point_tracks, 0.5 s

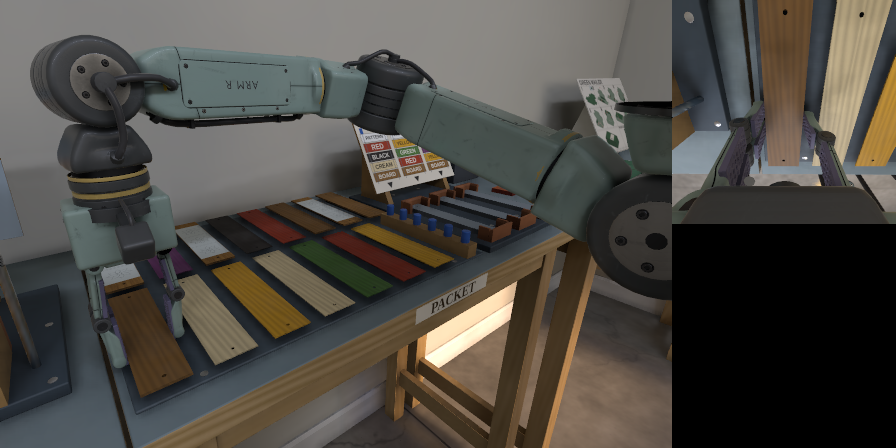R -202 113 399, 1 93 36, 80 -23 56, 45. Base. Camera 260, -1 -93 -36
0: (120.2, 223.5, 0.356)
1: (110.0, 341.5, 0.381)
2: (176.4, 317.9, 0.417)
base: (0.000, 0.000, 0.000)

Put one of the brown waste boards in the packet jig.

0: (134.9, 193.2, 0.357)
1: (127.1, 311.7, 0.384)
2: (186.1, 292.6, 0.417)
